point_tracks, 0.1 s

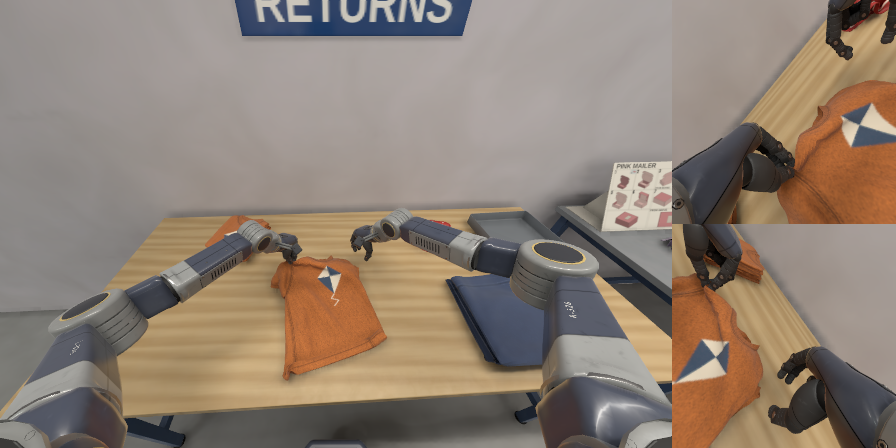R 90 101 788, 1 77 64, -51 -55 66, 39, tips 15 20 125, 24 74 125, 6 74 126, -10 40 66, -22 39 60. L -157 124 785, 0 76 65, -32 61 -72, 0, tips 16 -41 125, 25 -50 125, 6 -48 125, -10 -43 56, -22 -42 51. Base. Head 0 40. Camera 1505, 0 -76 -65
0: (363.3, 225.8, 0.711)
1: (365.8, 257.1, 0.768)
2: (355.9, 246.4, 0.807)
3: (0.015, 0.020, 0.125)
4: (0.024, 0.074, 0.125)
5: (0.006, 0.074, 0.126)
6: (-0.010, 0.040, 0.066)
7: (-0.022, 0.039, 0.060)
10: (285.3, 233.4, 0.707)
11: (288.7, 260.6, 0.777)
12: (291.4, 256.4, 0.792)
13: (0.016, -0.041, 0.125)
14: (0.025, -0.050, 0.125)
15: (0.006, -0.048, 0.125)
16: (-0.010, -0.043, 0.056)
17: (-0.022, -0.042, 0.051)
base: (0.000, 0.000, 0.000)
head: (-0.001, 0.701)

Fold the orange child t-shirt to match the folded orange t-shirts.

0: (354.6, 225.3, 0.727)
1: (356.8, 256.2, 0.784)
2: (349.2, 245.0, 0.825)
3: (0.015, 0.019, 0.125)
7: (-0.021, 0.039, 0.060)
10: (285.3, 233.3, 0.707)
11: (288.5, 260.5, 0.778)
12: (291.5, 256.4, 0.792)
13: (0.021, -0.082, 0.100)
14: (0.018, -0.030, 0.115)
15: (0.004, -0.029, 0.112)
16: (-0.010, -0.042, 0.056)
17: (-0.021, -0.041, 0.052)
